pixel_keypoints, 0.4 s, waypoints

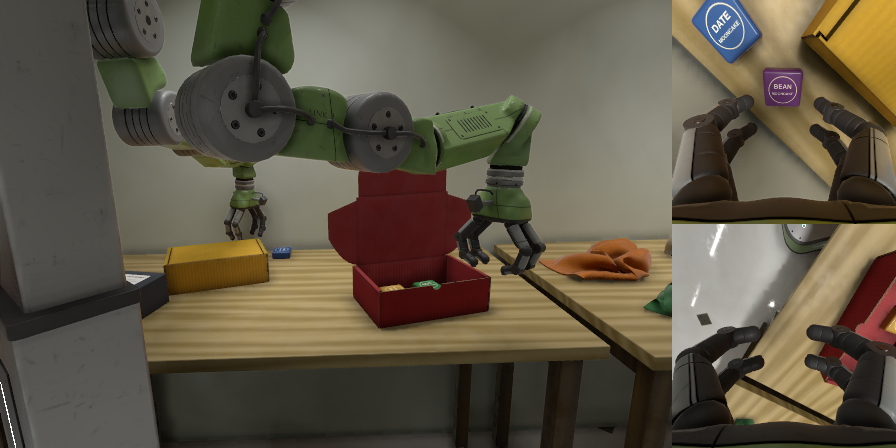R 281 82 729, -4 98 17, -61 -16 78, 45, tips 18 -31 131, 18 30 131, -18 31 130, -18 -31 130. L -288 34 1318, -3 97 26, -60 19 -78, 66, tips 18 41 146, 18 -42 147, -18 -41 146, -18 41 146. Base. Camera 402, -3 -97 -23

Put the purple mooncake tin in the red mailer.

R664467500674575497639560503t500500500i500500499m500500500r500500500 L412488509402546506424536511t500503500i500498499m500496500r500504500 B500500500
